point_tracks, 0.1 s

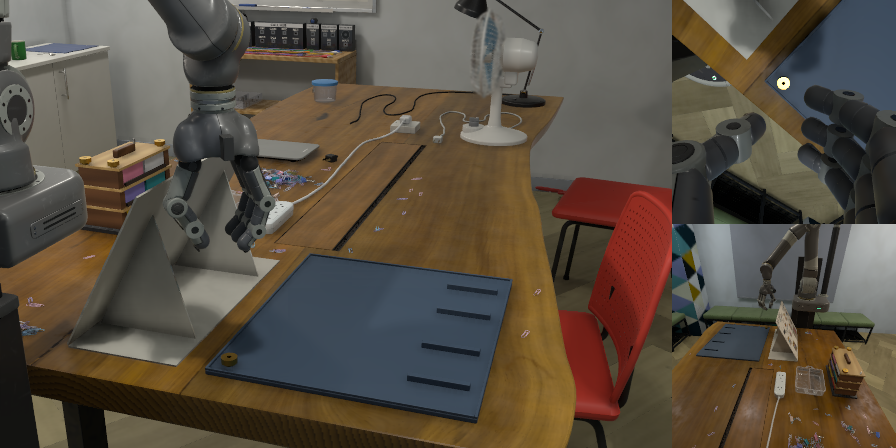R -163 10 1087, 0 93 36, 91 -14 38, 32, tips 0 -29 176, 30 26 178, 0 26 178, -30 25 178. Base. Camera 609, 0 -94 -35
0: (214.9, 147.9, 1.044)
1: (201.4, 233.0, 1.077)
2: (236.9, 227.7, 1.097)
3: (0.000, -0.029, 0.176)
4: (0.030, 0.026, 0.178)
5: (0.000, 0.026, 0.178)
6: (-0.030, 0.025, 0.178)
base: (0.000, 0.000, 0.000)

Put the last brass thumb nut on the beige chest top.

0: (215.4, 159.6, 1.045)
1: (202.3, 244.4, 1.078)
2: (237.6, 238.7, 1.098)
4: (0.030, 0.025, 0.178)
5: (0.000, 0.027, 0.178)
